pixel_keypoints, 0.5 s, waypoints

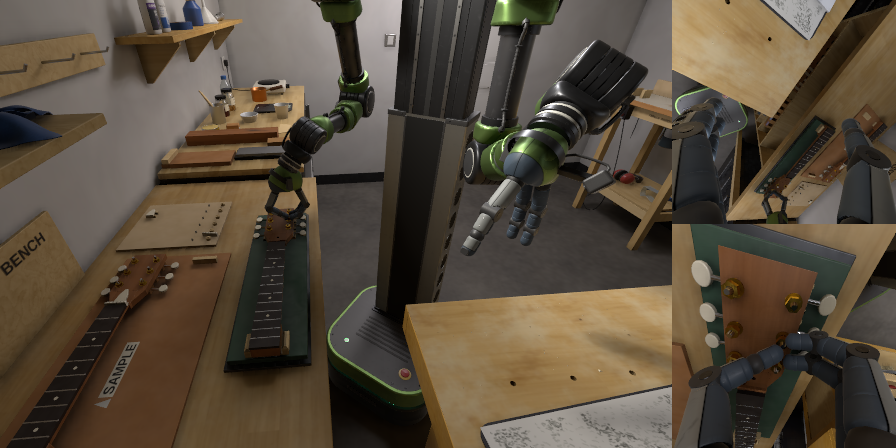R -131 -15 927, 2 89 45, 92 -19 34, 0, tips 0 -9 130, 12 10 131, -12 6 130. L 232 21 470, -22 89 40, -78 8 -62, 126, tips 0 75 145, 12 -74 147, -12 -74 147. Base. Camera 557, -2 -83 -56

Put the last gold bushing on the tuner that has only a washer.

R449428497448490496458487499t500503498i500495497m500500500 L699399500 B500500500
